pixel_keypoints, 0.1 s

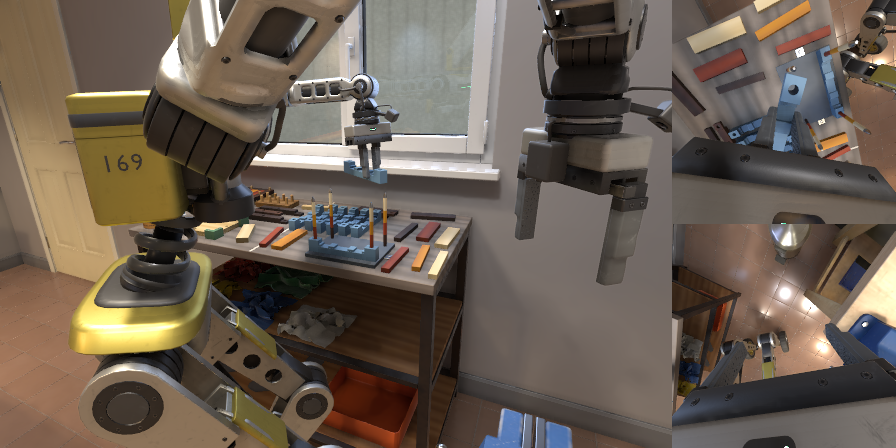R 241 25 420, 4 94 33, 21 31 -93, 110. L 91 -132 1011, 10 97 21, -88 19 -43, 21. Base. Camera 402, -4 -94 -33

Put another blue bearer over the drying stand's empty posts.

R742362500 L528351489530424494536422488 B500500500
